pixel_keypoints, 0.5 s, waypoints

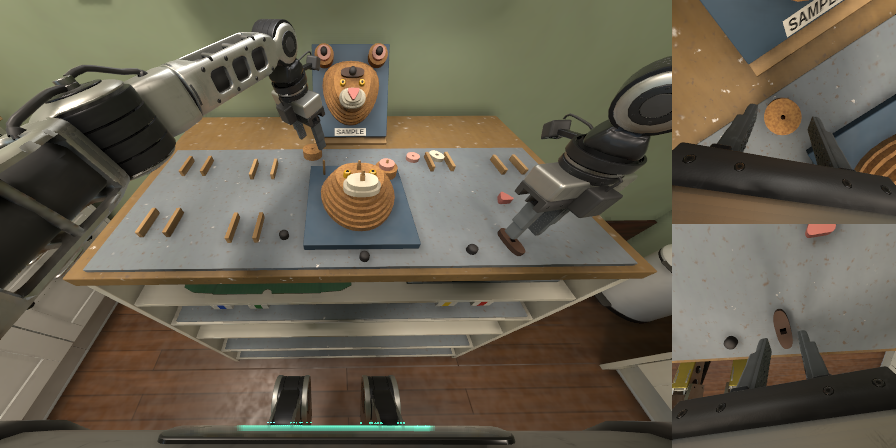R 323 8 381, 0 65 76, 98 -14 11, 34. L -62 -215 565, 20 46 87, 71 54 -45, 63. Base. Head 0 50. Camera 352, 0 -64 -77

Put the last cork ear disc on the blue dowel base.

R747418500 L459323539487395535465377531 B500500500
